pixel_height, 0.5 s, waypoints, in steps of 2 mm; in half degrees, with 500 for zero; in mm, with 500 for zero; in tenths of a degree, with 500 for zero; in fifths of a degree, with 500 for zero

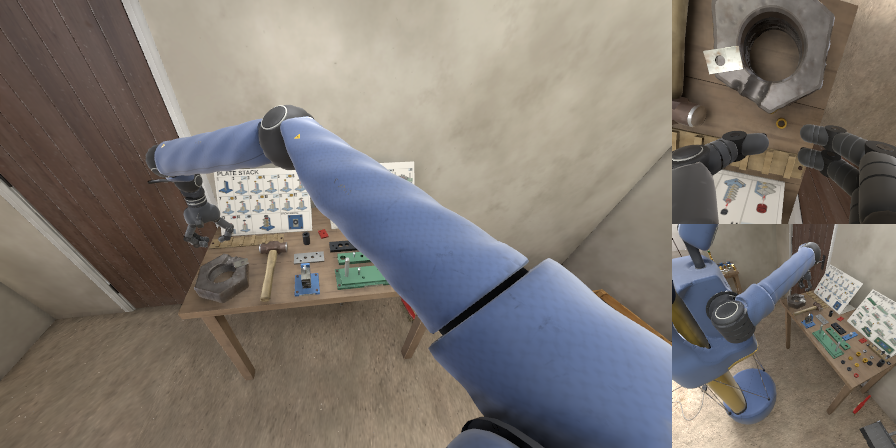R -472 596 640, -1 100 -2, -96 -2 -29, 35, tips 0 -29 159, 15 28 160, -15 28 160. Base. Head -14 38. Camera 1499, 0 62 78, 100 0 0

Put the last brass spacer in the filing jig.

R217248431501500501501t500501500i500500500m500500500 B500500500
